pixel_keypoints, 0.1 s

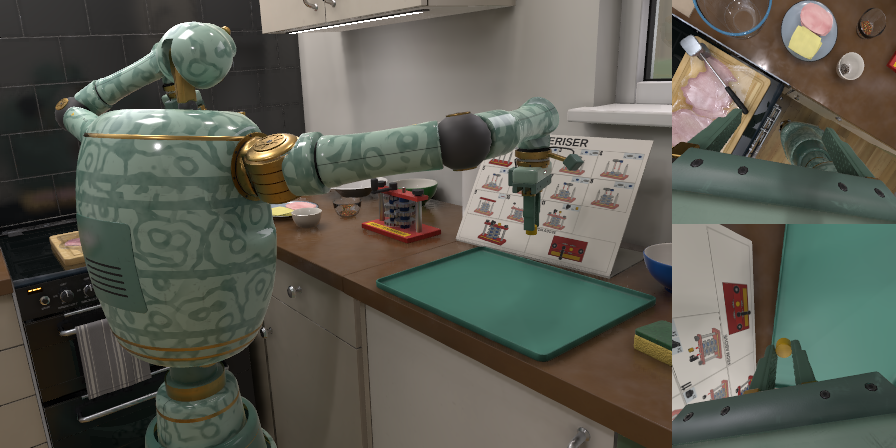R 404 -3 1167, 7 96 26, -57 25 -78, 21. L -380 -240 1535, 24 84 48, 78 12 -61, 110. Base. Camera 446, -6 -96 -27

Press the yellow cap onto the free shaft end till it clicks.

R674400532674480530671486534 L344304500 B500500500
